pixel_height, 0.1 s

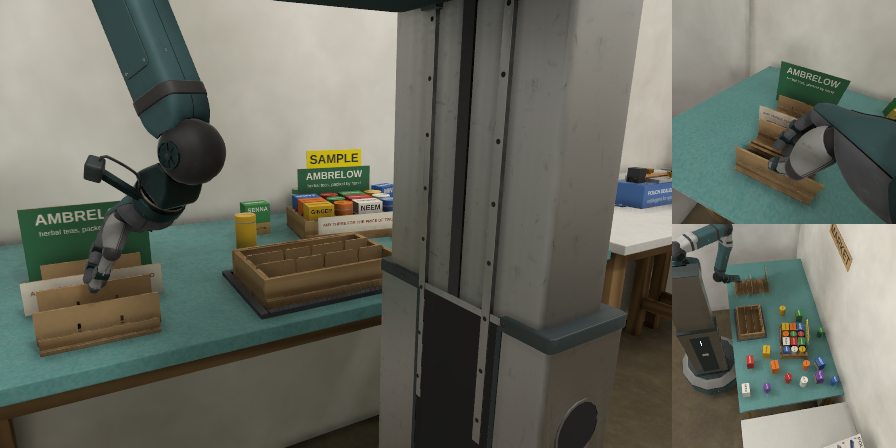R -322 231 613, -44 87 -23, -47 0 88, 13, tips 15 33 125, 21 61 125, 5 60 125. Base. Camera 322, 0 25 97, 100 0 0

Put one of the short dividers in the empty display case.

R096277091500500500499t500501500i500500500m500500500 B499500500
